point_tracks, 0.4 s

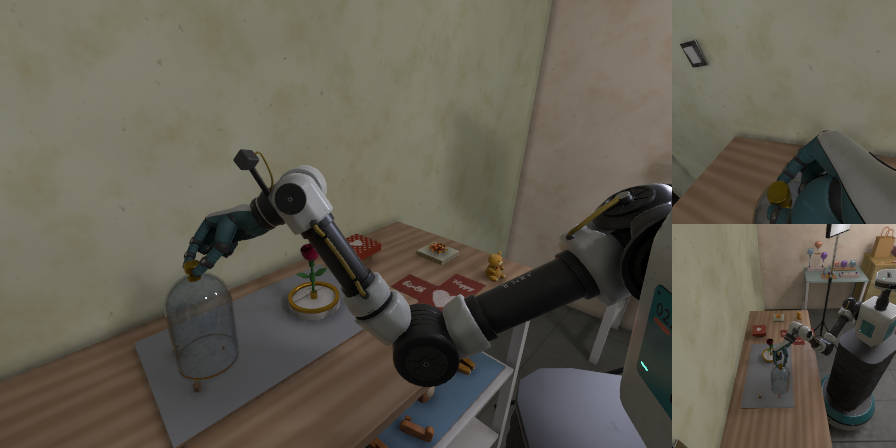R -236 68 552, -52 82 -25, -71 -25 66, 9, tips 14 29 124, 16 64 126, 6 44 67, -10 40 59, -21 41 54. Base. Camera 540, -3 -92 -38
0: (236.0, 205.7, 0.581)
1: (197.1, 266.7, 0.542)
2: (189.6, 260.9, 0.561)
3: (0.014, 0.029, 0.124)
4: (0.016, 0.064, 0.126)
5: (0.006, 0.044, 0.067)
6: (-0.010, 0.040, 0.059)
7: (-0.021, 0.041, 0.054)
base: (0.000, 0.000, 0.000)

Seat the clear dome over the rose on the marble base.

0: (246.4, 151.4, 0.574)
1: (205.9, 208.4, 0.539)
2: (200.7, 205.7, 0.553)
3: (0.018, 0.053, 0.116)
4: (0.019, 0.042, 0.117)
5: (0.006, 0.044, 0.064)
6: (-0.010, 0.042, 0.056)
7: (-0.021, 0.041, 0.052)
